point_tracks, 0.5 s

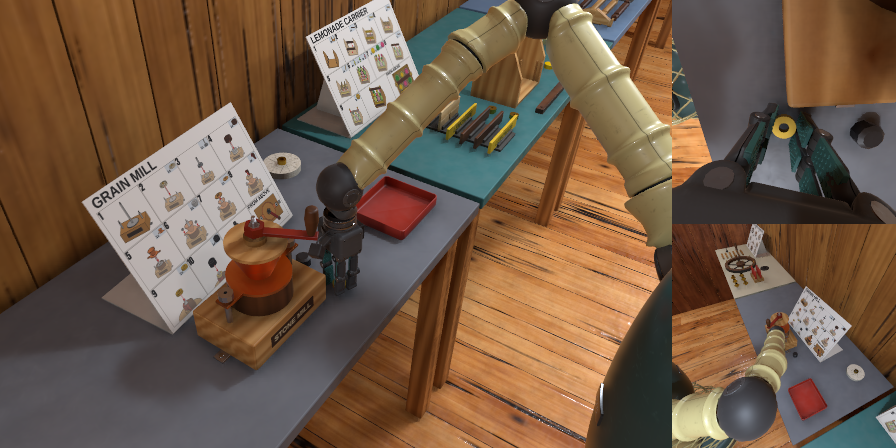R 8 112 1242, 0 78 63, -58 -51 63, 27. Base. Camera 903, 0 -77 -63
0: (338.8, 232.7, 1.167)
1: (345.5, 284.0, 1.228)
2: (332.2, 271.1, 1.257)
base: (0.000, 0.000, 0.000)

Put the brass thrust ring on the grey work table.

0: (339.4, 237.8, 1.174)
1: (341.9, 284.8, 1.244)
2: (336.2, 279.2, 1.256)
